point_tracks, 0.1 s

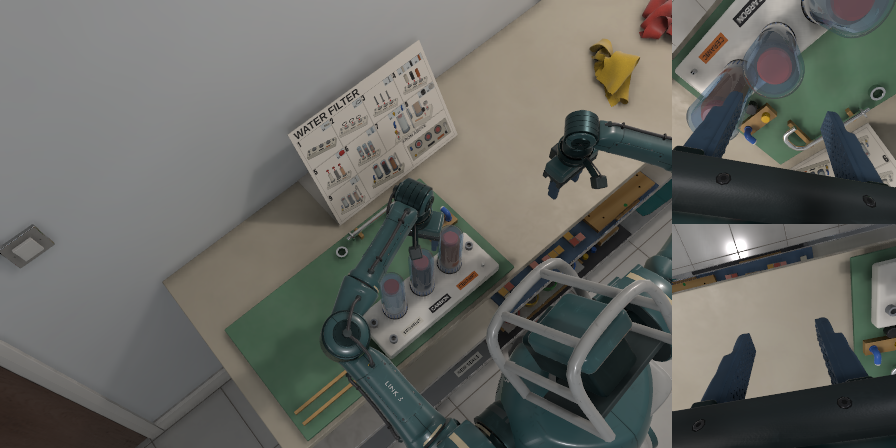R 502 -86 1486, 13 46 88, -78 60 -20, 54. L 176 38 1481, 13 43 89, -96 -18 22, 70. Base. Camera 2393, -13 -46 -88
0: (572.2, 154.0, 1.381)
1: (574.5, 173.9, 1.494)
2: (550.6, 193.8, 1.479)
10: (414.1, 216.4, 1.373)
11: (395.1, 236.5, 1.491)
12: (435.6, 244.3, 1.471)
base: (0.000, 0.000, 0.000)

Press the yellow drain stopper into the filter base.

0: (572.2, 154.0, 1.381)
1: (574.4, 173.9, 1.493)
2: (550.5, 193.8, 1.479)
10: (412.8, 211.5, 1.371)
11: (392.9, 233.9, 1.486)
12: (434.3, 235.5, 1.473)
